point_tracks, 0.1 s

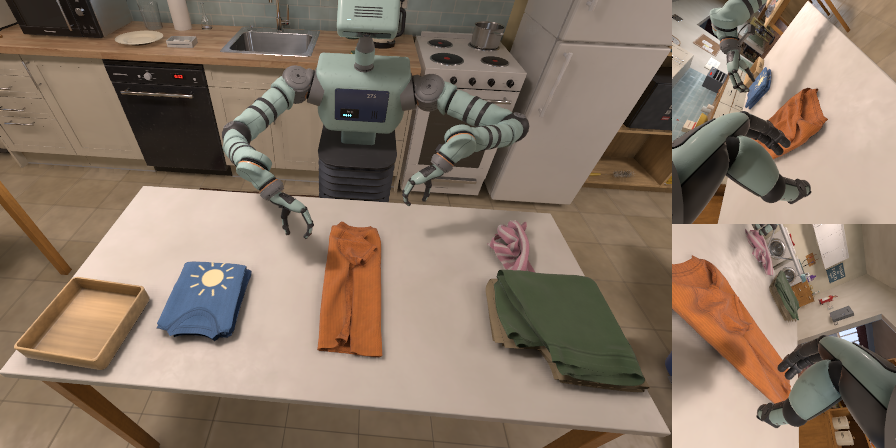R -103 22 924, 5 92 38, 94 8 -34, 44, tips 12 11 105, 17 67 105, 3 67 105. L 239 -73 1033, -3 81 58, 94 -17 29, 44, tips 12 -11 105, 18 -67 105, 4 -68 105. Base. Camera 1610, 2 -72 -70
0: (291.9, 187.8, 0.879)
1: (285.8, 230.0, 0.935)
2: (307.3, 232.2, 0.913)
3: (0.012, 0.011, 0.105)
4: (0.017, 0.067, 0.105)
5: (0.003, 0.067, 0.105)
10: (422.3, 161.8, 0.963)
11: (424.3, 197.0, 1.043)
12: (405.7, 200.2, 1.024)
13: (0.012, -0.011, 0.105)
14: (0.018, -0.067, 0.105)
15: (0.004, -0.068, 0.105)
base: (0.000, 0.000, 0.000)

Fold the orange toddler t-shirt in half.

0: (291.6, 190.7, 0.877)
1: (285.6, 232.7, 0.934)
2: (307.0, 235.0, 0.912)
4: (0.017, 0.068, 0.105)
5: (0.003, 0.068, 0.105)
10: (422.1, 164.0, 0.961)
11: (424.1, 198.9, 1.040)
12: (405.4, 202.3, 1.022)
13: (0.012, -0.012, 0.105)
14: (0.018, -0.068, 0.105)
15: (0.004, -0.067, 0.105)
base: (-0.001, 0.000, 0.000)
